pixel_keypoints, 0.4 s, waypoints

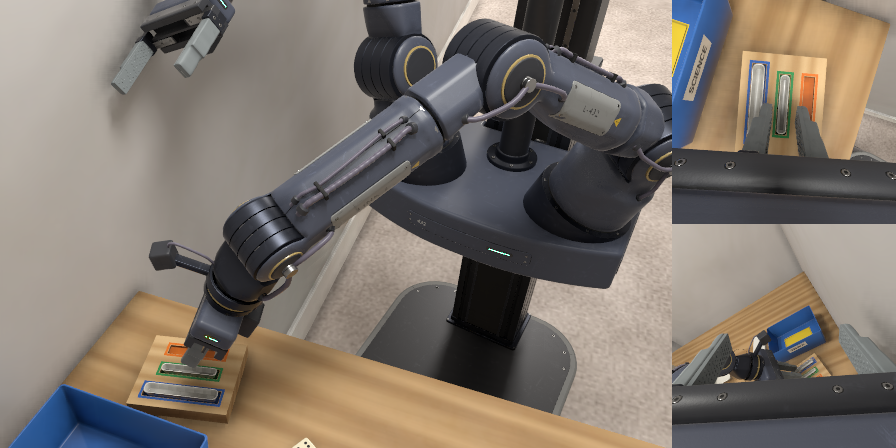R -216 -178 732, -32 82 -47, -80 4 60, 110. L -177 155 782, -46 63 62, 13 -65 75, 23. Camera 702, 0 -76 -65

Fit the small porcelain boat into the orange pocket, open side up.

R360175500353259500285289500 L385630532
